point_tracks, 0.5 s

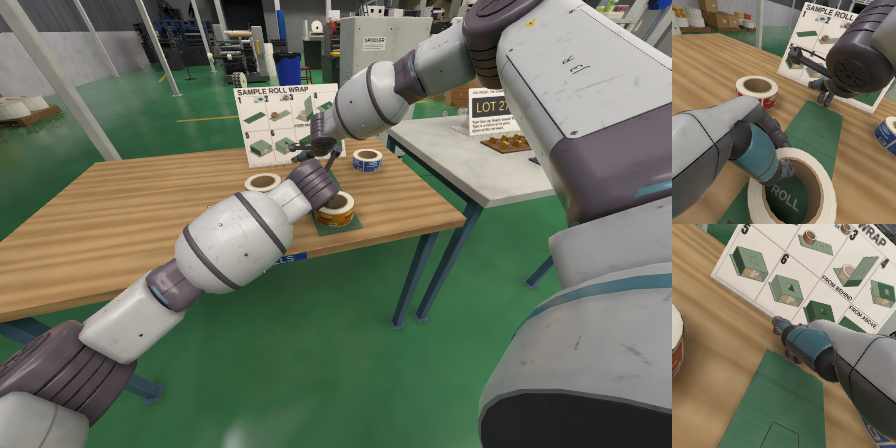R -91 -190 890, -2 70 71, -27 -69 67, 0, tips 83 118 98, 33 101 130, 7 106 137. L -51 -77 691, 39 22 89, 85 28 -44, 15, tips 22 -37 154, 30 -71 155, 6 -73 154. Camera 437, 0 -76 -65
0: (310.2, 146.6, 0.805)
1: (312.5, 176.5, 0.883)
2: (311.5, 173.8, 0.897)
3: (0.083, 0.118, 0.098)
4: (0.033, 0.101, 0.130)
5: (0.007, 0.106, 0.137)
10: (297.3, 183.3, 0.584)
11: (323.0, 199.4, 0.684)
12: (313.9, 196.8, 0.699)
13: (0.022, -0.037, 0.154)
14: (0.030, -0.071, 0.155)
15: (0.006, -0.073, 0.154)

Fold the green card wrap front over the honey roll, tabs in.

0: (310.4, 144.5, 0.793)
1: (312.8, 175.0, 0.872)
2: (311.7, 172.3, 0.885)
5: (0.007, 0.104, 0.137)
10: (297.6, 185.0, 0.589)
11: (321.2, 200.3, 0.692)
12: (315.9, 198.8, 0.701)
13: (0.028, -0.067, 0.143)
14: (0.029, -0.052, 0.147)
15: (0.006, -0.065, 0.151)
